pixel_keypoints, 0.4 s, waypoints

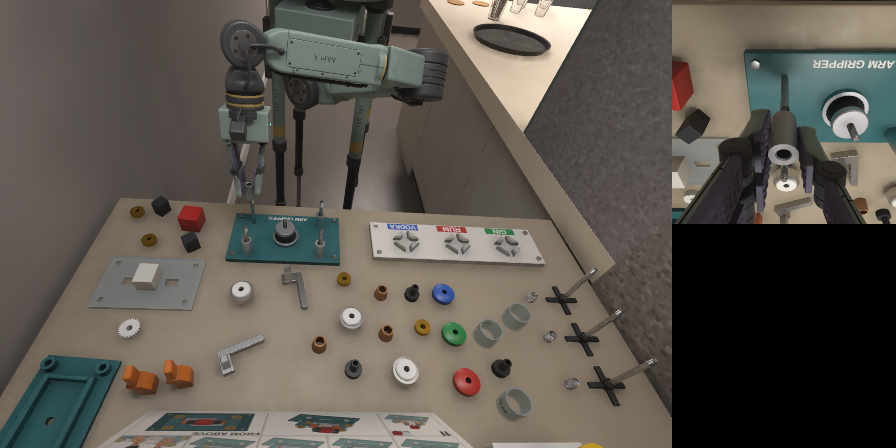R -170 -77 670, -8 86 51, 100 5 8, 19. Base. Camera 571, 9 -68 -73

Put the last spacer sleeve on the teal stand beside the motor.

R412377545407461543423463542
